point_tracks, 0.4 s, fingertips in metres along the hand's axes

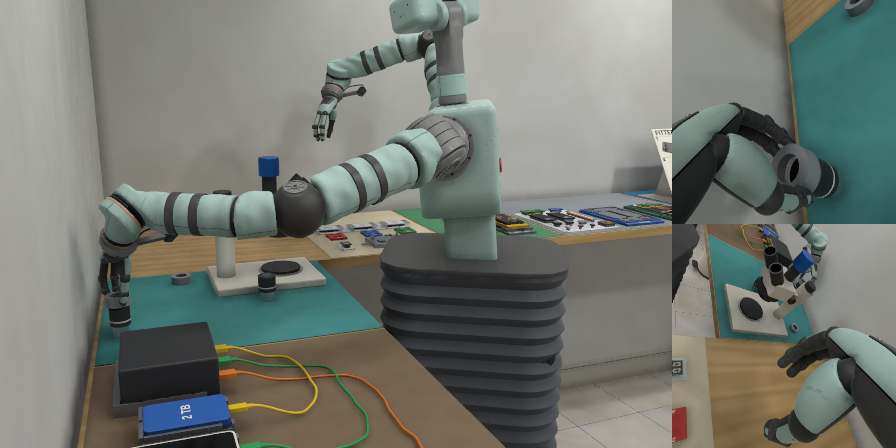R -26 -254 1801, 1 97 23, -50 20 -84, 49, tips 1 11 102, 18 73 106, 3 73 105. L -404 133 1156, 0 98 21, 68 16 -72, 37, tips 10 -12 104, 20 -61 105, 3 -62 105. Base. Camera 464, -1 -97 -23
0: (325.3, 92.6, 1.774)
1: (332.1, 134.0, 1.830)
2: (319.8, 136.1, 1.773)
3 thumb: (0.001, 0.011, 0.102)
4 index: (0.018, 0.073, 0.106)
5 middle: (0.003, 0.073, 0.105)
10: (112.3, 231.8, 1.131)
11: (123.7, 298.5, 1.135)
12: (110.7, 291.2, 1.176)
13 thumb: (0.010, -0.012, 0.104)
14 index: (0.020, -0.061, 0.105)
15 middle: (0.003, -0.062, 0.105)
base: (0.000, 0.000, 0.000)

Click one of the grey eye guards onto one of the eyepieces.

0: (325.2, 92.7, 1.774)
1: (332.0, 134.1, 1.830)
2: (319.8, 136.1, 1.773)
3 thumb: (0.001, 0.012, 0.102)
5 middle: (0.003, 0.073, 0.106)
10: (112.8, 238.2, 1.134)
11: (122.3, 303.7, 1.144)
12: (112.9, 298.2, 1.174)
13 thumb: (0.014, -0.043, 0.096)
14 index: (0.018, -0.042, 0.099)
15 middle: (0.004, -0.051, 0.102)
